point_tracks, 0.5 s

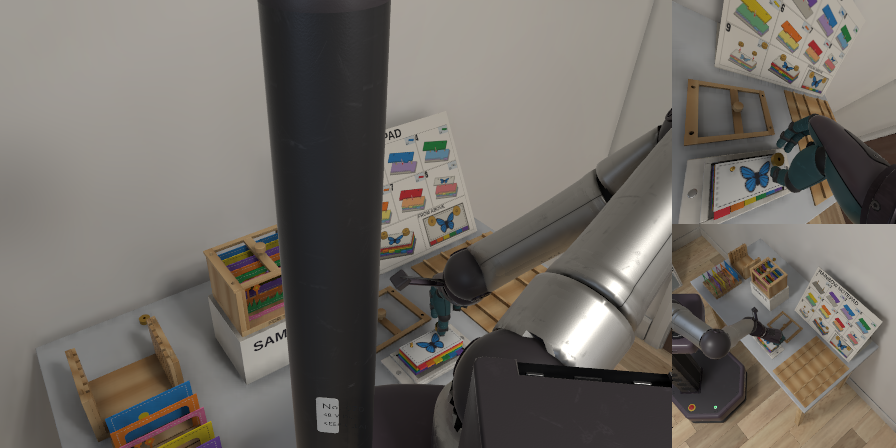R 194 179 1044, 2 82 57, 6 -57 82, 29, tips 15 24 124, 24 68 125, 6 69 125, -10 40 66, -21 39 59. Base. Camera 811, -1 -82 -57
0: (445.7, 269.5, 0.975)
1: (440.9, 329.1, 1.023)
2: (438.4, 310.2, 1.064)
3: (0.015, 0.024, 0.124)
4: (0.024, 0.068, 0.125)
5: (0.006, 0.069, 0.125)
6: (-0.010, 0.040, 0.066)
7: (-0.021, 0.039, 0.059)
base: (0.000, 0.000, 0.000)

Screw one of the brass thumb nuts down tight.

0: (447.4, 269.0, 0.976)
1: (452.1, 324.8, 1.032)
2: (429.2, 313.0, 1.057)
3: (0.015, 0.024, 0.125)
6: (-0.010, 0.040, 0.067)
